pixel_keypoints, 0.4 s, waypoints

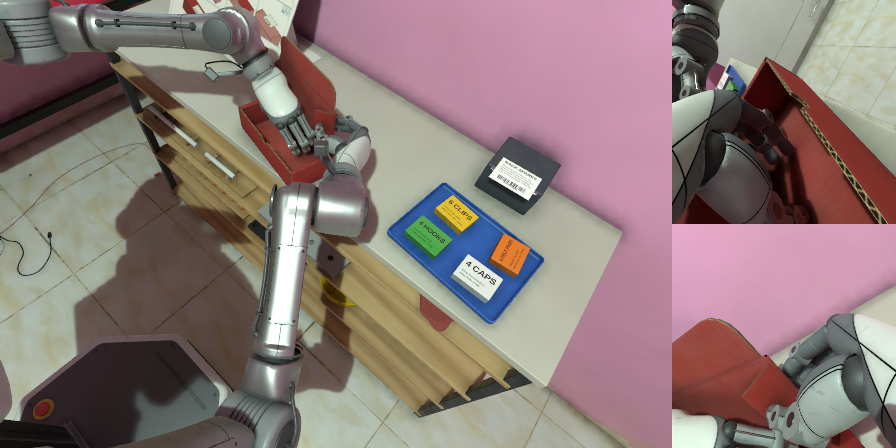R -21 -188 715, -57 -52 64, 82 -44 36, 8, tips 17 41 132, 25 65 134, 7 65 134, -11 46 60. L -95 -188 811, 24 41 88, -51 -72 48, 50, tips 13 -19 134, 26 -85 135, 7 -86 135, -11 -86 131. Base. Camera 1372, 9 -53 -84

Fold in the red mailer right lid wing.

R533405482481374476506359492t497481501i500517500m500516500r500499506 L435321514450368507461389516t501491499i499504500m500500500r500501500 B500500500
